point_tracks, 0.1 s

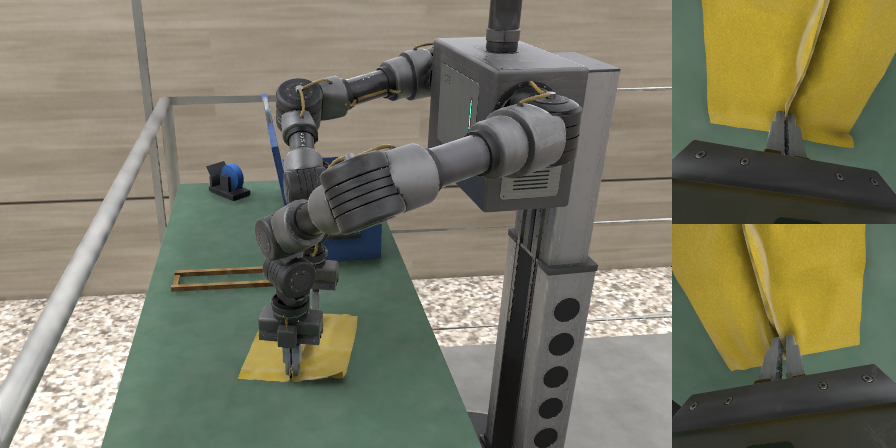R -52 192 1435, 0 93 38, -99 -6 15, 7. L -81 270 1269, 0 90 44, 99 7 -13, 2. Base. Camera 786, 0 -91 -41
0: (309.3, 262.5, 1.390)
1: (316.6, 313.9, 1.433)
2: (304.2, 313.0, 1.437)
10: (289.8, 313.2, 1.216)
11: (297.5, 367.2, 1.268)
12: (285.9, 366.0, 1.271)
base: (0.000, 0.000, 0.000)

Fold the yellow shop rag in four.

0: (309.2, 260.5, 1.388)
1: (315.5, 312.0, 1.432)
2: (305.1, 311.1, 1.435)
10: (289.5, 310.5, 1.214)
11: (297.2, 364.7, 1.265)
12: (285.8, 363.6, 1.268)
